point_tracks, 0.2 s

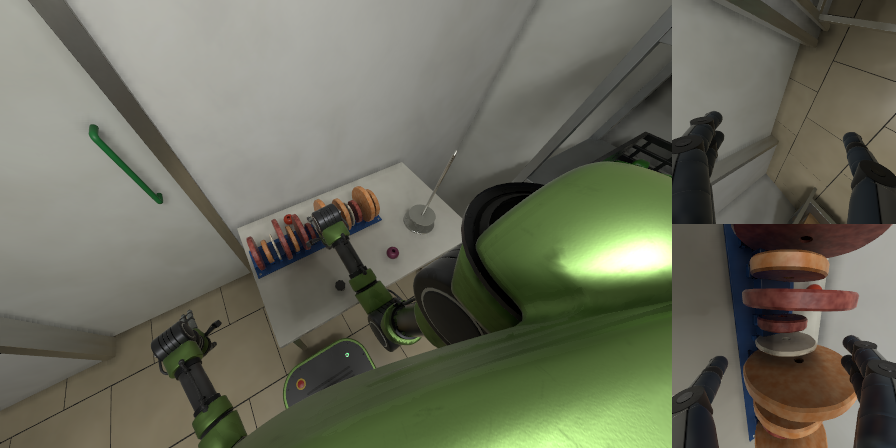R -65 34 916, -31 -4 95, -47 -86 -19, 126, tips 0 -72 145, 12 71 147, -12 71 147. L -486 381 803, -45 7 89, 54 81 21, 126, tips 0 75 145, 12 -74 147, -12 -74 147. Base. Head -29 56. Camera 922, 0 -56 -83
0: (327.3, 234.0, 0.802)
1: (327.5, 246.4, 0.930)
2: (310.4, 215.8, 0.902)
3: (0.000, -0.072, 0.145)
4: (0.012, 0.071, 0.147)
5: (-0.012, 0.071, 0.147)
10: (195.8, 342.9, 0.696)
11: (212.7, 343.6, 0.819)
12: (185.6, 314.4, 0.788)
13: (0.000, 0.075, 0.145)
14: (0.012, -0.074, 0.147)
15: (-0.012, -0.074, 0.147)
base: (0.000, 0.000, 0.000)
head: (-0.499, 0.971)

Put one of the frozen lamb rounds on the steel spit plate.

0: (317.1, 231.8, 0.851)
1: (318.3, 247.2, 0.972)
2: (304.6, 216.4, 0.961)
3: (0.000, -0.071, 0.145)
10: (195.8, 342.9, 0.696)
11: (212.8, 343.6, 0.819)
12: (185.6, 314.4, 0.788)
